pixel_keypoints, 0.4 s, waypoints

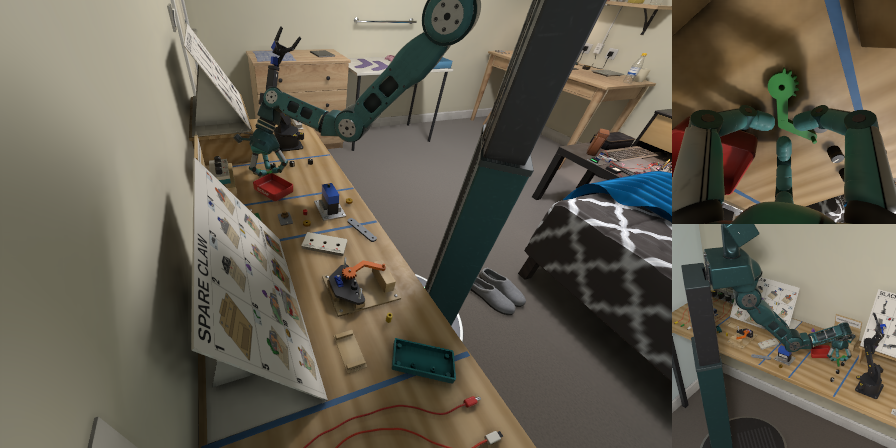R -236 -183 1072, -1 72 69, 66 -52 55, 25, tips 0 -21 136, 18 10 136, -18 10 136. Base. Camera 565, 5 -77 -64

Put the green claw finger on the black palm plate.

R429380507430428509437422504t500501500i500500500m500500500 B501500500
